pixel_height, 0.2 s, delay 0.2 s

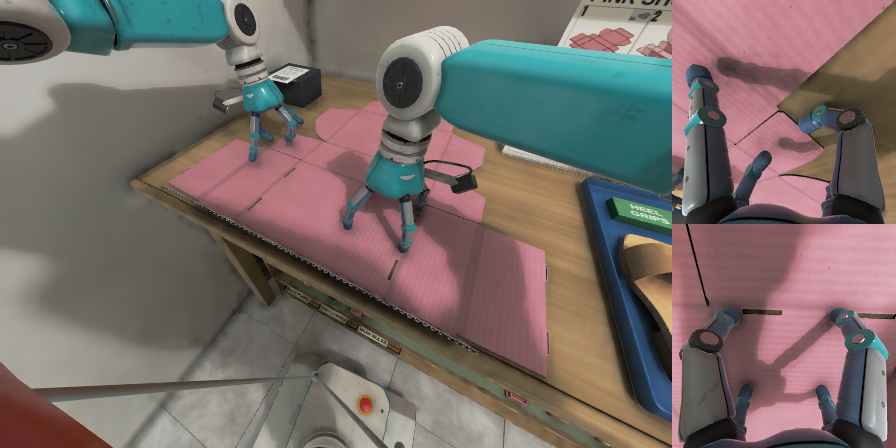R 85 294 256, 0 100 0, -95 0 -30, 119, tips 0 -66 123, 67 0 122, 0 66 123, -65 0 123. L -135 294 492, 22 97 -12, -84 25 48, 44, tips 0 28 111, 90 0 114, 0 -28 111, -92 0 112. Base. Head 22 51. Camera 307, 0 78 63, 100 0 0

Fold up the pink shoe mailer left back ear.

R383222000500500500497t500502501i496500501m500497501r502500501 L280144003500500500501i504500496m500500500r496500496 B500500500 E499500
